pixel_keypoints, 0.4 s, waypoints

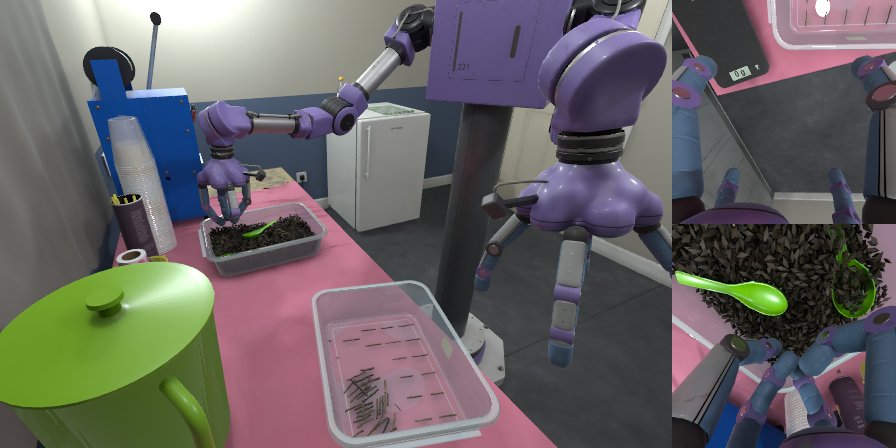R -309 -14 977, -6 90 42, -86 16 -48, 13, tips 0 -17 179, 34 0 132, 0 15 179, 9 0 163. L 303 96 440, 13 94 33, -78 -10 61, 195, tips 0 110 179, 110 0 179, 0 -110 179, -110 0 179. Camera 1276, -1 -89 -46

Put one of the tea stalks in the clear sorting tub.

R388431501395490499386491503t500500500i500500500m500500499r500500500 L764483476663594477870651474
